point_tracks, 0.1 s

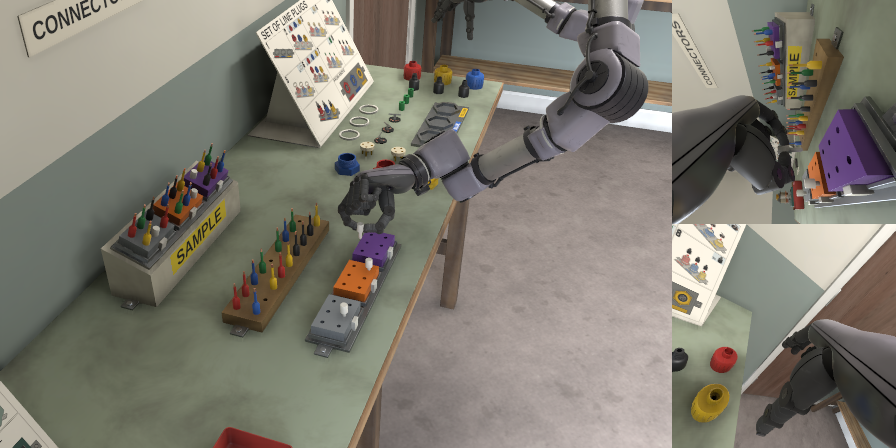R 329 -555 1966, -19 73 65, -73 -55 40, 96, tips 15 -12 123, 26 105 124, 5 106 125, -16 106 122, -40 102 103. L 39 12 1242, -31 89 -34, 95 33 0, 1, tips 15 -34 108, 22 -55 110, 5 -45 64, -12 -42 57, -28 -39 52. Base. Camera 786, 0 -83 -56
0: (465.4, -15.1, 1.888)
1: (469.0, 34.7, 1.943)
2: (435.9, 16.9, 1.990)
3: (0.015, -0.012, 0.123)
4: (0.026, 0.105, 0.124)
5: (0.005, 0.106, 0.125)
6: (-0.016, 0.106, 0.122)
7: (-0.040, 0.102, 0.103)
10: (376.6, 171.2, 1.283)
11: (362.8, 231.5, 1.242)
12: (351.6, 227.6, 1.242)
13: (0.015, -0.034, 0.108)
14: (0.022, -0.055, 0.110)
15: (0.005, -0.045, 0.064)
16: (-0.012, -0.042, 0.057)
17: (-0.028, -0.039, 0.052)
base: (0.000, 0.000, 0.000)

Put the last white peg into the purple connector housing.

0: (465.3, -15.2, 1.888)
1: (468.9, 34.6, 1.943)
2: (435.9, 16.7, 1.990)
10: (379.3, 179.7, 1.293)
11: (364.6, 238.9, 1.250)
12: (354.0, 235.3, 1.251)
13: (0.017, -0.038, 0.106)
14: (0.022, -0.051, 0.108)
15: (0.005, -0.045, 0.065)
17: (-0.028, -0.039, 0.053)
